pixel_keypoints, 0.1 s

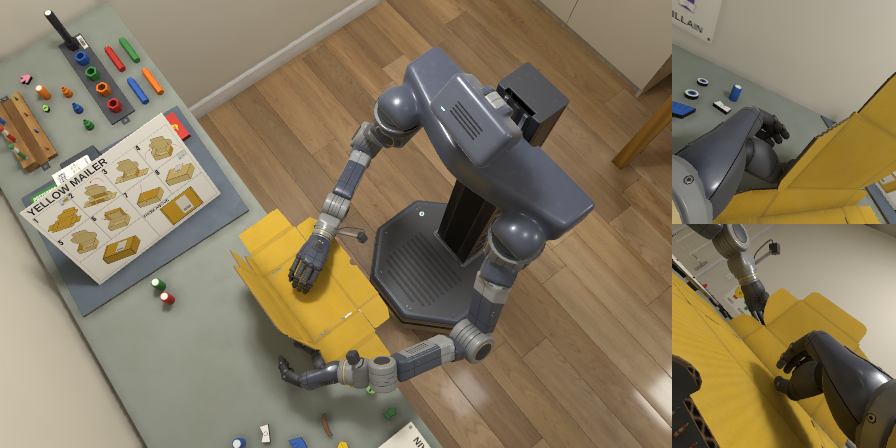R -84 170 1507, -41 86 31, -11 28 -95, 11, tips 14 35 124, 21 61 125, 4 60 125, -12 61 122, -28 63 109. L -112 319 1371, -67 -48 56, 69 -68 24, 35, tips 17 -21 124, 21 -72 126, 4 -72 125, -12 -72 122, -28 -74 109. Base. Camera 2372, -5 -34 -94

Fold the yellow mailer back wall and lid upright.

R485539506470587517466601497t507467502i501500500m500500500r500500500l500500500 L494725502471665504453694502t500508500i500498500m500498500r500498500l500498500 B500500500
